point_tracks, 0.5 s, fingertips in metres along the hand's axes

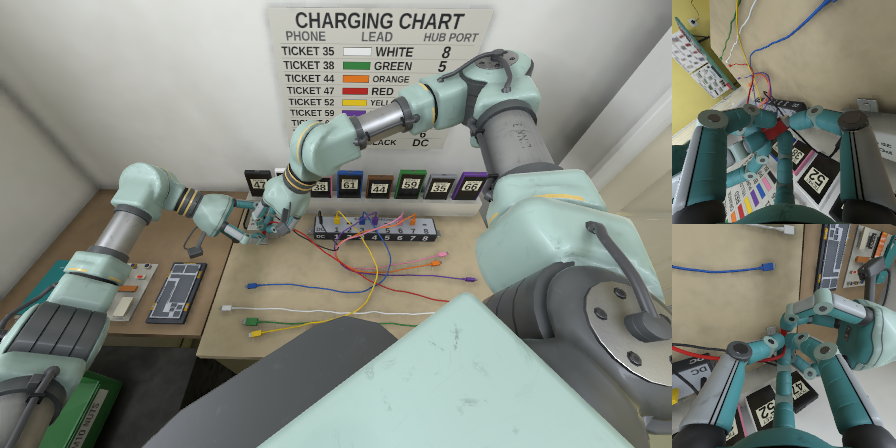R -153 3 585, -53 54 65, -72 -69 -2, 1, tips 0 -7 147, 7 5 148, -8 5 147. L -171 24 611, 79 41 46, -62 49 61, 16, tips 0 16 132, 16 -8 133, -14 -6 133. Base. Head -33 50. Camera 596, 0 -64 -77
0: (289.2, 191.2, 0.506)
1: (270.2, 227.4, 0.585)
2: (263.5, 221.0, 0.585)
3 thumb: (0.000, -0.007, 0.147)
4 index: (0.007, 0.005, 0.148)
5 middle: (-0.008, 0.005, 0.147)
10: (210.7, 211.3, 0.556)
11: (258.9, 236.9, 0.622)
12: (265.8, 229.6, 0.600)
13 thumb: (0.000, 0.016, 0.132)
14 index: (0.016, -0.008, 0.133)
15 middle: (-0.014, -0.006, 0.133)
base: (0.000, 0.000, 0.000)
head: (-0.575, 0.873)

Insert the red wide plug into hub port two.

0: (289.1, 191.4, 0.507)
1: (270.8, 228.2, 0.585)
2: (262.8, 220.7, 0.585)
3 thumb: (0.000, 0.006, 0.139)
4 index: (-0.012, -0.007, 0.135)
5 middle: (0.010, -0.005, 0.135)
10: (210.6, 211.1, 0.556)
11: (257.5, 237.9, 0.626)
12: (267.0, 228.0, 0.596)
13 thumb: (0.000, 0.021, 0.133)
14 index: (0.021, -0.012, 0.132)
15 middle: (-0.020, -0.011, 0.133)
head: (-0.574, 0.873)
